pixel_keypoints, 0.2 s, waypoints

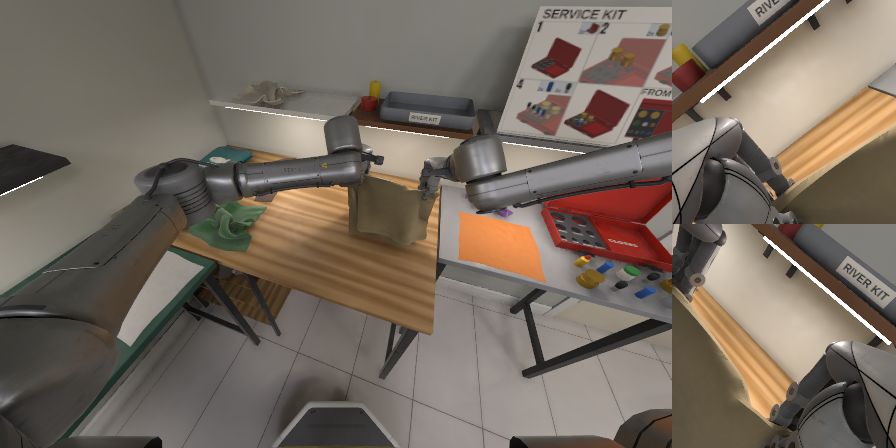R 260 -94 658, 0 59 81, 3 -81 59, 3, tips 16 36 135, 26 55 136, 7 56 137, -11 54 132. L 82 -145 708, 6 59 80, -37 76 -53, 4, tips 16 -36 135, 26 -56 136, 2 -56 136, -11 -52 132. Base. Head 0 45. Camera 611, 0 -70 -71

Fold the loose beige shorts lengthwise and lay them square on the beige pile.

R607390458590444474589439465t507548475i491472485m498482490r500497499 L526370461524423475526419468t507453475i492528486m504514491r500500500 B500500500 E500501
